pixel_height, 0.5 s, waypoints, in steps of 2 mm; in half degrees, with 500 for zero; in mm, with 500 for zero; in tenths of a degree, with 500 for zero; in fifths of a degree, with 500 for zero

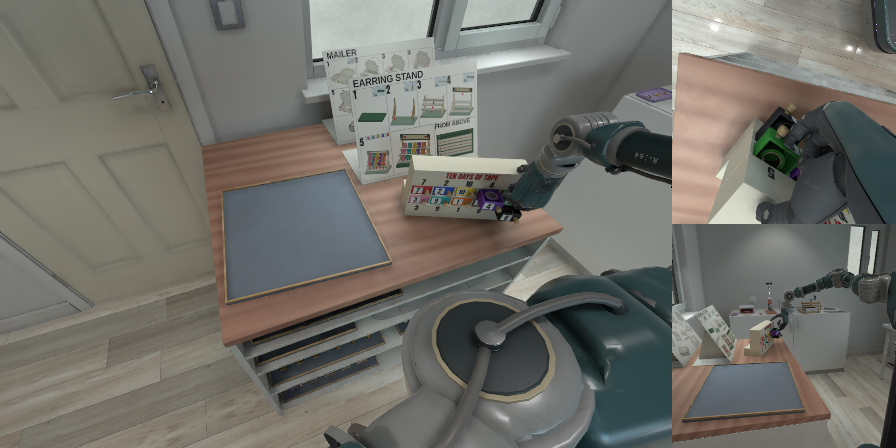R 436 467 542, 6 58 81, -4 82 -58, 43, tips 14 7 124, 14 87 125, 6 44 75, -10 40 66, -21 39 60. Base. Head -50 48. Camera 1422, 0 74 67, 100 0 0

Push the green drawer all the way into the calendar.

R516187474512500499482t502527497i501488500m500500500r499500500l500500500 B500500500
